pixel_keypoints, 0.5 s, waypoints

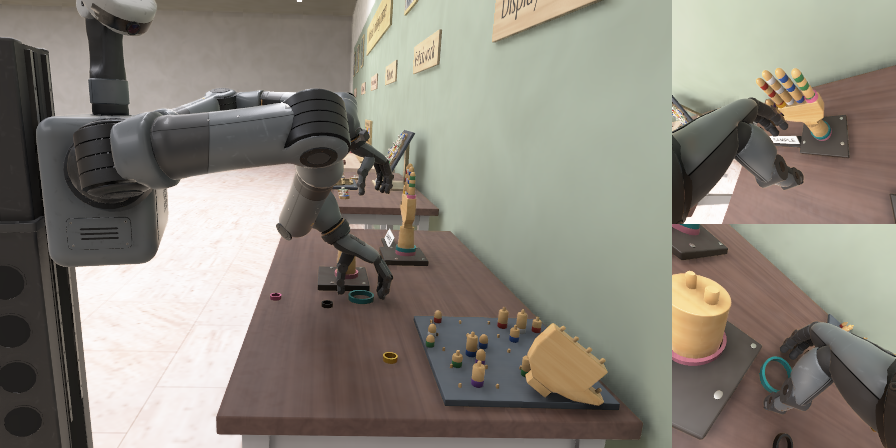R 56 145 1091, -3 97 24, 100 2 3, 71, tips 17 3 124, 28 90 125, 6 90 125, -16 90 121. L 105 -97 1351, -3 97 22, -81 11 -58, 67, tips 17 -4 123, 27 -88 124, 6 -88 125, -16 -88 121. Base. Camera 1156, 3 -97 -23

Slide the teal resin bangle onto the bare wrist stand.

R526524502509600503539601502t500512500i499489500m500488500r500492500 L539382500524448498549445502i500500500m500501500r500500500 B500500500
